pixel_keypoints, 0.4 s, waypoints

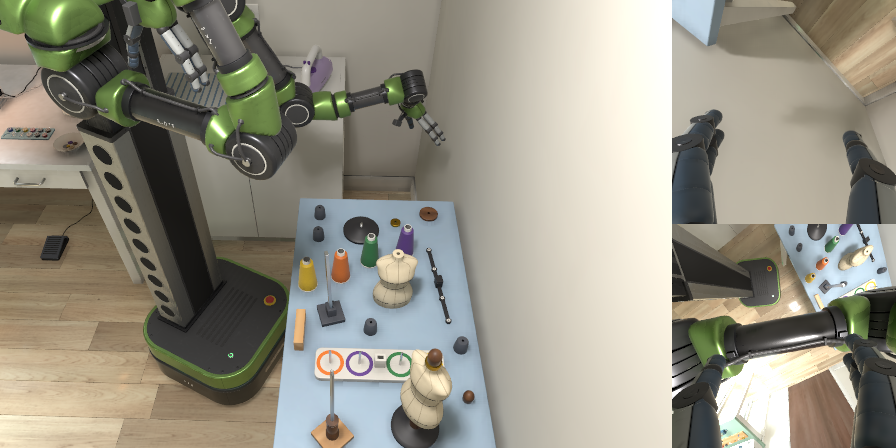R -299 -269 914, -1 68 74, 89 34 -30, 126, tips 0 -75 146, 12 74 147, -12 74 147. L 292 -303 1719, 47 58 67, -51 -44 74, 126, tips 0 75 145, 12 -74 147, -12 -74 147. Base. Camera 1977, 0 -68 -74

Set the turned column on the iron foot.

R331214479313265484366317518t500517499i500483499m500483499 L574322500 B500500500
